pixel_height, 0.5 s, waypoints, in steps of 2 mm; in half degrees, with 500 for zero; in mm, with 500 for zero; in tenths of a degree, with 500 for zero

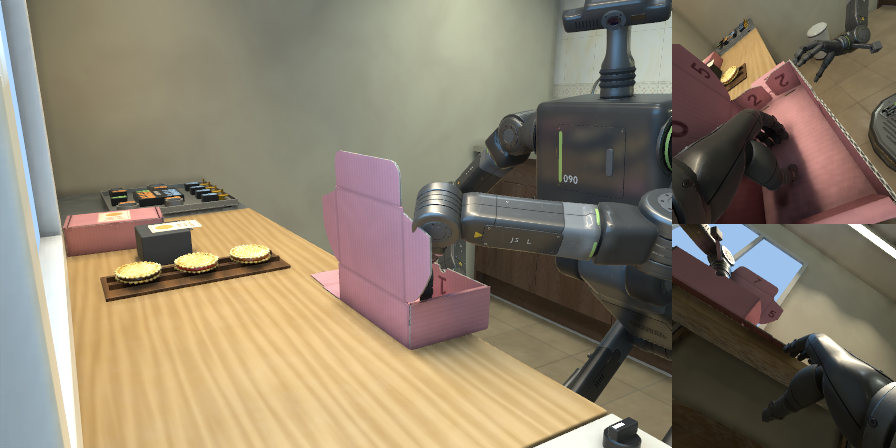R 120 451 1135, -74 31 -60, -24 -95 -19, 94, tips 15 -8 124, 21 101 126, 4 101 125, -12 102 121, -27 97 106. L 118 366 842, 8 99 6, 48 1 -88, 42, tips 14 -19 123, 21 -77 125, 4 -76 124, -13 -78 122, -28 -80 109. Base. Camera 1223, -1 24 97, 100 3 0

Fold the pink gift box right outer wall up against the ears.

R378288396495516506501t500500500i500501500m500500500r500501500l499503498 L413318421500500497503t501502501i500500500m500500502r500501500l500500500 B500500500
